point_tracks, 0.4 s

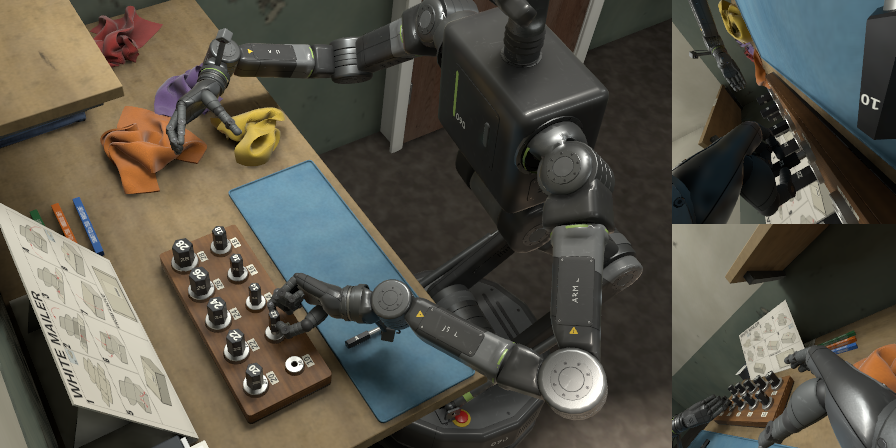R -250 -173 1556, 41 82 -39, -87 24 -42, 96, tips 15 -12 123, 21 106 124, 4 106 125, -13 107 122, -28 104 102. L -113 169 1363, -87 49 -8, 43 66 -62, 5, tips 17 -33 107, 18 -61 107, 6 -45 63, -10 -43 56, -22 -42 50. Base. Camera 1227, 3 -65 -76
0: (186.4, 88.4, 1.603)
1: (234.6, 129.4, 1.580)
2: (178.8, 140.7, 1.531)
3: (0.015, -0.012, 0.123)
4: (0.021, 0.106, 0.124)
5: (0.004, 0.106, 0.125)
6: (-0.013, 0.107, 0.122)
7: (-0.028, 0.104, 0.102)
10: (329.9, 286.3, 1.372)
11: (272.1, 326.7, 1.355)
12: (266.5, 315.9, 1.370)
13: (0.017, -0.033, 0.107)
14: (0.018, -0.061, 0.107)
15: (0.006, -0.045, 0.063)
16: (-0.010, -0.043, 0.056)
17: (-0.022, -0.042, 0.050)
base: (0.000, 0.000, 0.000)

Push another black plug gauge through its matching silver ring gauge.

10: (329.3, 288.9, 1.377)
11: (271.8, 329.0, 1.364)
12: (267.4, 320.5, 1.377)
13: (0.019, -0.040, 0.103)
14: (0.019, -0.054, 0.104)
16: (-0.010, -0.044, 0.056)
